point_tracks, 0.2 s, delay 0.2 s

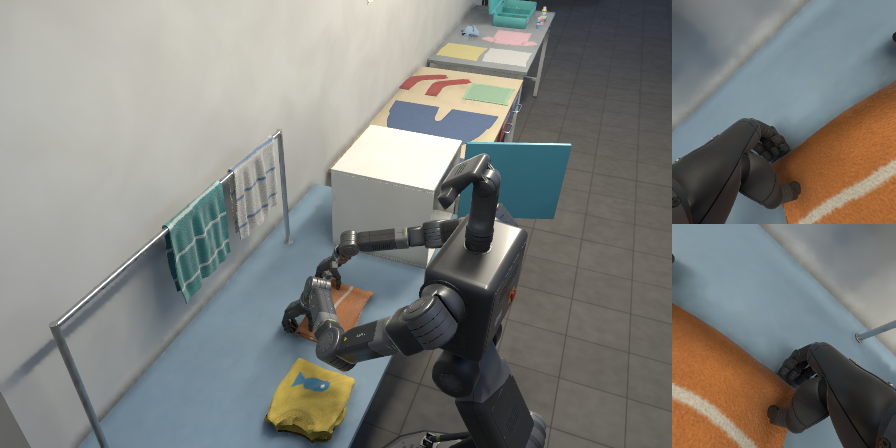R -21 229 2133, 16 84 52, -90 -9 43, 44, tips 15 17 124, 21 76 125, 4 76 125, -13 77 122, -28 79 109. L -114 349 1964, 16 84 52, 90 9 -43, 44, tips 14 -17 125, 21 -76 126, 4 -76 125, -12 -76 121, -28 -78 109. Base. Camera 1439, -2 -82 -58
0: (323.7, 258.8, 2.070)
1: (337.1, 286.2, 2.119)
2: (321.7, 283.7, 2.146)
3: (0.015, 0.017, 0.124)
4: (0.021, 0.076, 0.125)
5: (0.004, 0.076, 0.125)
6: (-0.013, 0.077, 0.122)
7: (-0.028, 0.079, 0.109)
10: (294.6, 298.2, 1.902)
11: (309.9, 327.0, 1.950)
12: (293.5, 324.0, 1.977)
13: (0.014, -0.017, 0.125)
14: (0.021, -0.076, 0.126)
15: (0.004, -0.076, 0.125)
16: (-0.012, -0.076, 0.121)
17: (-0.028, -0.078, 0.109)
base: (0.000, 0.000, 0.000)

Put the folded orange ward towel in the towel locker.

0: (324.0, 259.2, 2.072)
1: (337.3, 286.6, 2.120)
2: (322.0, 284.2, 2.148)
3: (0.016, 0.018, 0.124)
5: (0.004, 0.077, 0.125)
6: (-0.013, 0.072, 0.122)
7: (-0.028, 0.074, 0.109)
10: (295.0, 298.8, 1.903)
11: (309.7, 327.5, 1.952)
12: (294.4, 324.6, 1.977)
13: (0.016, -0.021, 0.125)
14: (0.021, -0.073, 0.126)
15: (0.004, -0.075, 0.125)
16: (-0.012, -0.071, 0.121)
17: (-0.028, -0.073, 0.109)
